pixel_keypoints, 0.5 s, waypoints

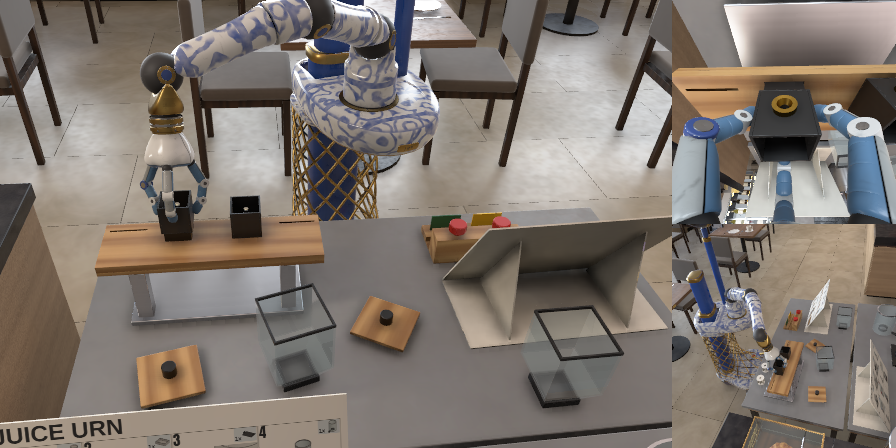R -306 -26 1125, 1 95 30, 92 11 -38, 58, tips 0 -38 146, 35 20 146, -28 16 145. Base. Camera 891, 3 -79 -62

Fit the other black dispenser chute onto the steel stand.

R334394508327483505353488510t501517495i481481492m508494497
